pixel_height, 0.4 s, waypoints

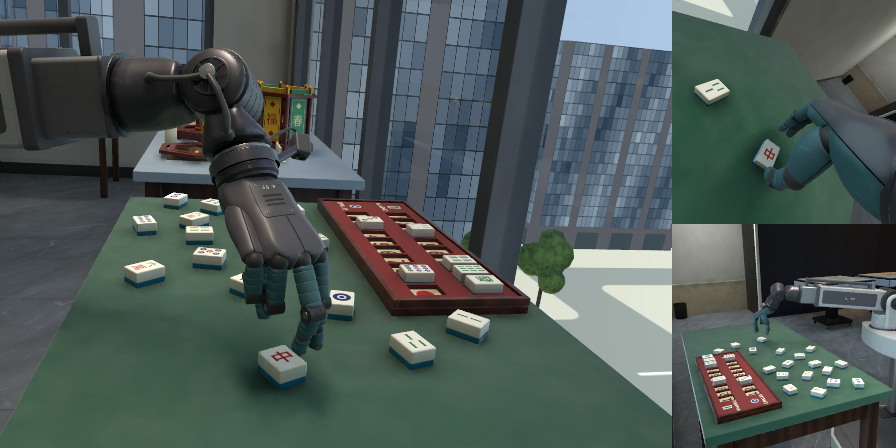R -27 246 496, 0 100 1, 61 1 -79, 58, tips 15 11 122, 24 84 123, 7 84 123, -9 31 78, -18 32 70. Base. Camera 306, 2 28 96, 100 -9 0

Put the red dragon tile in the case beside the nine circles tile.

R284334045500500500488t500508500i500493500m500493500r500500499l501500500 B500500500
